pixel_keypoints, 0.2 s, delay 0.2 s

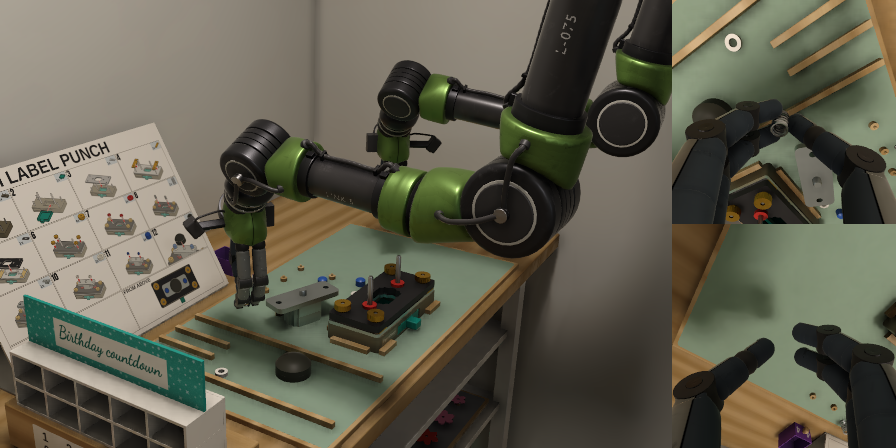R 96 -35 1491, -3 93 37, 16 37 -92, 15, tips 0 -17 145, 12 15 146, -12 16 146. L -130 99 1184, -3 93 37, -37 -35 86, 3, tips 0 11 145, 12 -10 147, -12 -9 147. Base. Camera 630, 2 -93 -37

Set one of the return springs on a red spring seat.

R555374500550464502554476498t500500500i500500500m500500500 L492436516489549515491556518t500496499i500504499m500504498 B500500500
